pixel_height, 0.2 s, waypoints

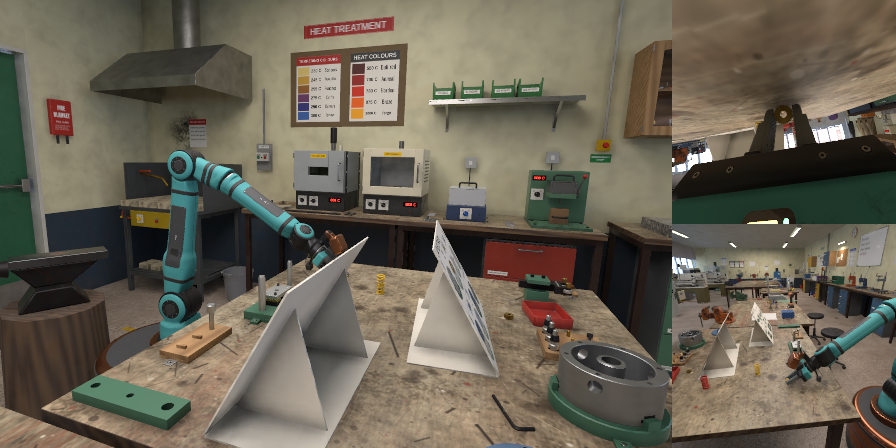R 40 429 1382, 75 59 -30, 37 0 93, 24. Base. Camera 445, 0 17 99, 100 -2 0

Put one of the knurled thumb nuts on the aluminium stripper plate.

R343273022500500500476 B500500500
